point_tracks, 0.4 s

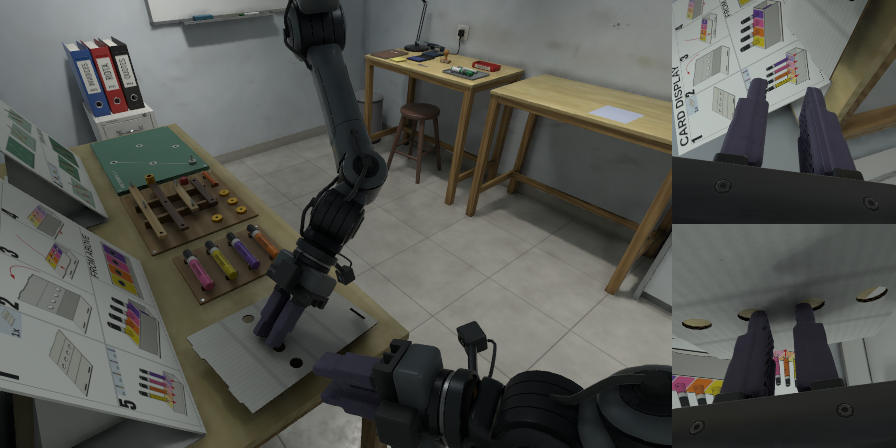R -102 168 600, -50 86 -2, 72 40 -57, 19. L -4 170 429, -81 4 58, 23 94 26, 26. Base. Camera 1332, -1 -81 -58
0: (307.9, 264.6, 0.603)
1: (260.9, 325.3, 0.611)
2: (276.7, 339.6, 0.589)
10: (437.0, 403.2, 0.359)
11: (336.3, 395.0, 0.435)
12: (326.6, 360.0, 0.423)
base: (0.000, 0.000, 0.000)

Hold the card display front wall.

0: (318.9, 251.4, 0.609)
1: (266.2, 310.5, 0.596)
2: (274.1, 318.0, 0.584)
10: (408.6, 446.6, 0.403)
11: (312.1, 405.8, 0.467)
12: (316.5, 374.7, 0.452)
